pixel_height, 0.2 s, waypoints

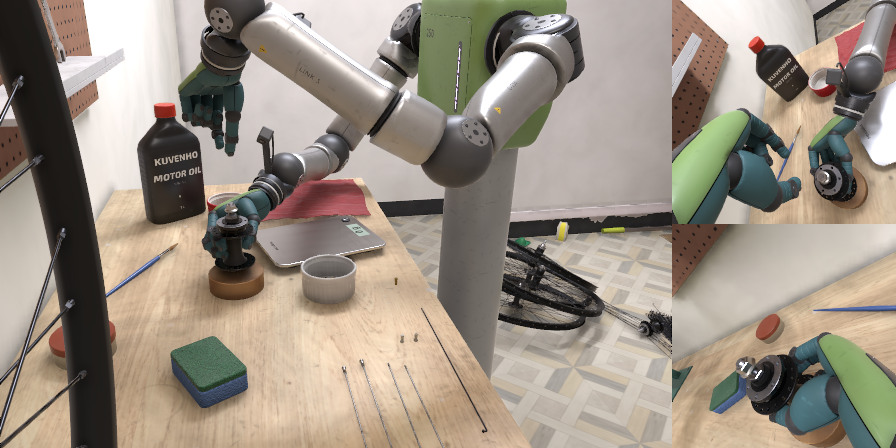R -165 389 850, 19 28 -94, -97 18 -14, 22, tips 15 27 124, 24 63 126, 6 65 126, -10 40 66, -21 39 60. L -168 223 854, -1 100 0, 54 0 -84, 14, tips 15 -26 124, 16 -67 125, 6 -44 74, -10 -40 66, -21 -39 60. Camera 469, 0 38 92, 100 0 0

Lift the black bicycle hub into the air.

R233245080500500500490t500505500i500494500m500494500r500500500l500500500 L223142246500500500499t500500500i500500500m500500499r500500500l500500499
